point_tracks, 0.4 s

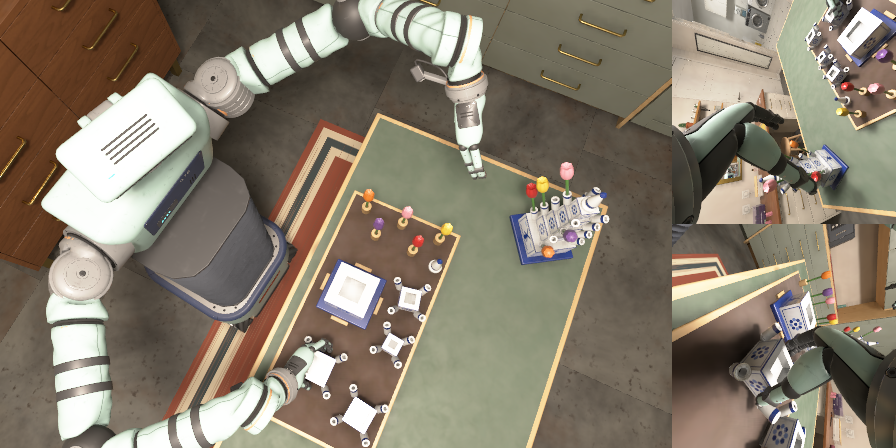R -41 293 995, 38 43 82, 43 -87 26, 69, tips 13 0 106, 18 80 106, 3 83 105. L 246 -134 863, 44 27 85, 2 -96 29, 81, tips 13 10 103, 18 -89 104, 3 -90 105. Base. Camera 1102, 0 -29 -96
0: (287.7, 354.3, 0.897)
1: (305.1, 387.7, 0.984)
2: (324.3, 346.4, 1.007)
3: (0.013, 0.000, 0.106)
4: (0.018, 0.080, 0.106)
5: (0.003, 0.083, 0.105)
10: (458.9, 116.5, 0.760)
11: (472.5, 121.8, 0.878)
12: (476.2, 173.8, 0.848)
13: (0.013, 0.010, 0.103)
14: (0.018, -0.089, 0.104)
15: (0.003, -0.090, 0.105)
base: (0.000, 0.000, 0.000)

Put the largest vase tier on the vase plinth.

0: (288.0, 354.3, 0.905)
1: (306.5, 384.7, 0.993)
2: (323.0, 349.3, 1.013)
3: (0.013, 0.000, 0.104)
4: (0.018, 0.079, 0.105)
5: (0.004, 0.080, 0.105)
10: (458.6, 116.4, 0.761)
11: (472.4, 121.7, 0.878)
12: (476.1, 173.6, 0.848)
15: (0.003, -0.089, 0.105)
